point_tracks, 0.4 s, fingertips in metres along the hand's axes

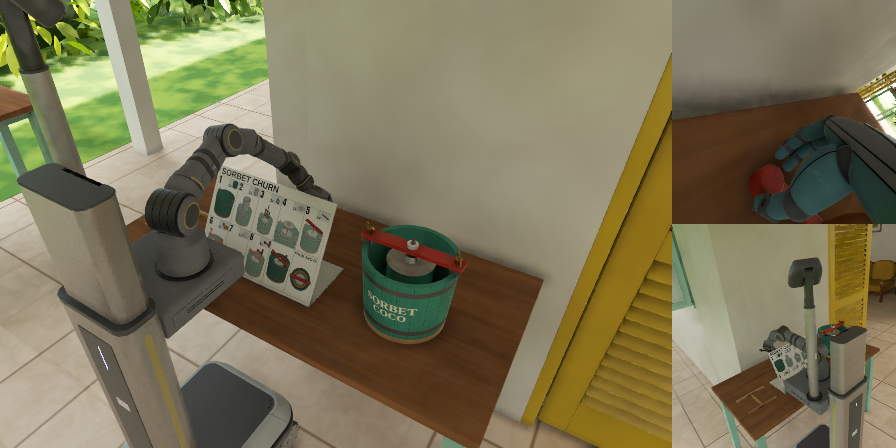R -51 -45 1683, -1 81 59, 99 9 -11, 38, tips 13 14 105, 18 66 106, 4 62 105. Base. Camera 1700, 1 -81 -59
0: (320.2, 180.9, 1.613)
1: (312.5, 209.5, 1.687)
2: (328.6, 210.9, 1.680)
3 thumb: (0.013, 0.014, 0.105)
4 index: (0.018, 0.066, 0.106)
5 middle: (0.004, 0.062, 0.105)
base: (0.000, 0.000, 0.000)

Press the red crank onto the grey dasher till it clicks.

0: (320.2, 183.2, 1.619)
1: (314.5, 211.8, 1.692)
2: (326.6, 212.8, 1.687)
3 thumb: (0.013, 0.020, 0.105)
4 index: (0.018, 0.056, 0.106)
5 middle: (0.004, 0.054, 0.105)
